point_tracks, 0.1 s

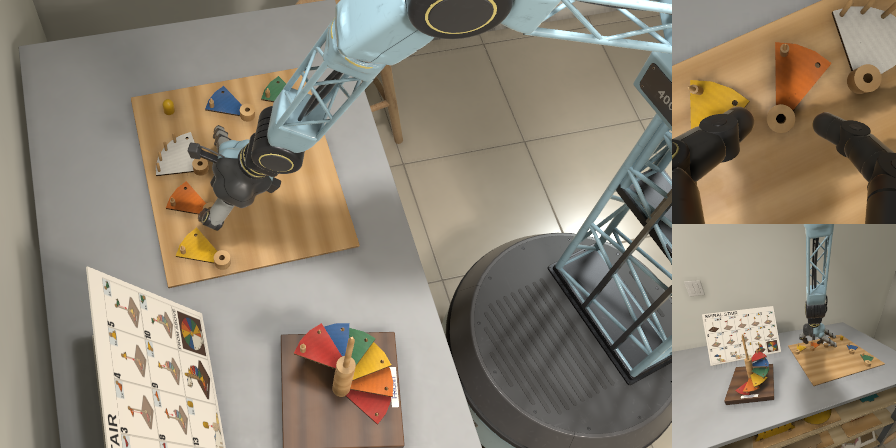R -223 -48 1556, -50 30 82, 21 -87 45, 49, tips 0 -38 176, 30 125 157, 0 35 178, -30 124 157. Camera 1433, 6 -47 -88
0: (238.8, 173.7, 1.458)
1: (206.7, 212.8, 1.541)
2: (217.3, 180.3, 1.571)
3: (0.000, -0.038, 0.176)
4: (0.030, 0.125, 0.157)
5: (0.000, 0.035, 0.178)
6: (-0.030, 0.124, 0.157)

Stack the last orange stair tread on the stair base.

0: (238.7, 178.1, 1.475)
1: (207.6, 215.0, 1.559)
2: (216.3, 186.7, 1.586)
3: (0.000, -0.033, 0.176)
5: (0.000, 0.030, 0.178)
